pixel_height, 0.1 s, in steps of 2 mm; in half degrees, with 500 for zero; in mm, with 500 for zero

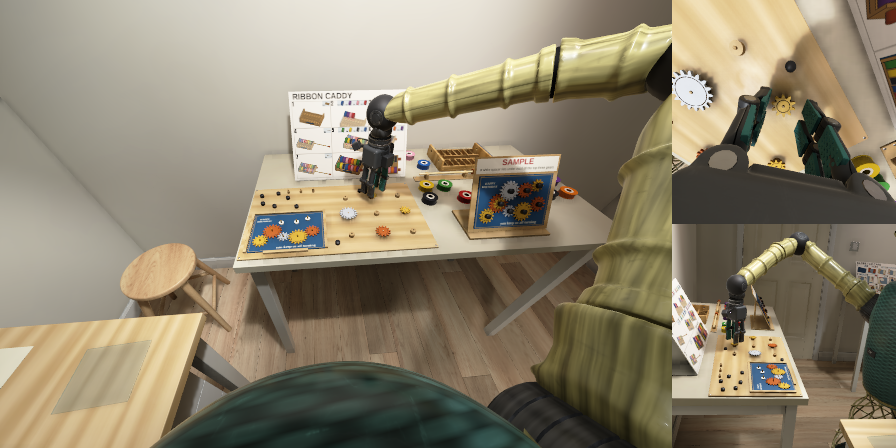R 123 448 629, 0 100 0, 76 0 65, 43. Camera 1300, 0 70 71, 100 0 0

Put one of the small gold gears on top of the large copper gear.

R372187423
